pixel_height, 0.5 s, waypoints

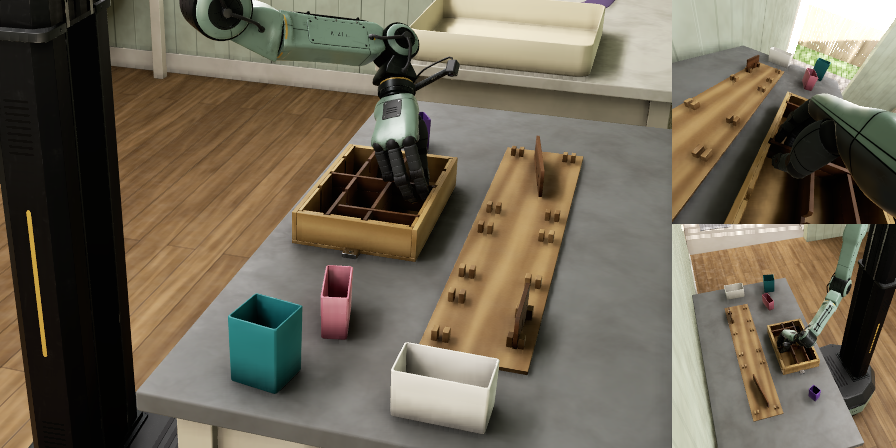R 157 705 1653, 29 94 -17, -33 -7 -94, 19, tips 19 37 149, 31 75 150, 9 75 150, -14 48 75. Base. Camera 748, 1 42 91, 100 -2 0

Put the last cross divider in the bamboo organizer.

R424165082501496499508t500496500i500504500m499504500r500500505 B500500500
